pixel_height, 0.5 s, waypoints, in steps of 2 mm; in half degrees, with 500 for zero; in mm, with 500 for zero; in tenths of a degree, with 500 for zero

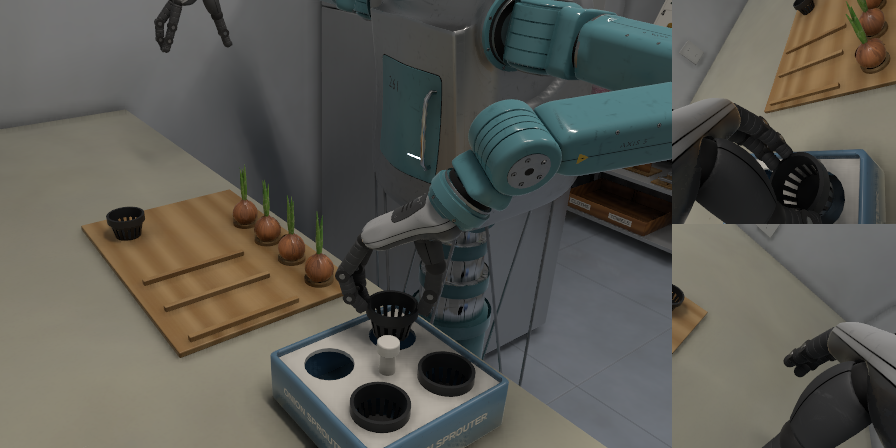R -261 231 1226, 0 100 0, -91 0 -42, 96, tips 15 -12 123, 21 106 124, 4 106 125. L 67 392 599, 0 100 0, 97 0 -24, 54, tips 16 -13 124, 21 -82 126, 4 -81 125. Base. Camera 1345, 0 44 90, 100 -1 0

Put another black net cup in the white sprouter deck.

R196042557 L393318464500500499486t500495500i500503500m500502499 B500500500
